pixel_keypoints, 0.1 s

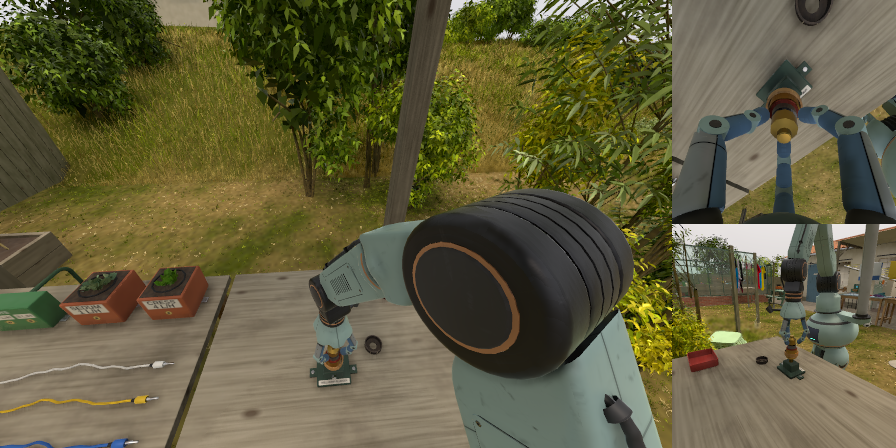R -8 334 618, 0 81 59, 31 56 -77, 39, tips 0 -27 146, 24 13 146, -24 14 147. Base. Camera 1576, 0 -81 -59

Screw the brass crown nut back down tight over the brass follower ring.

R496646500492666505501702495t500501500i499500500m500500500 B500500500
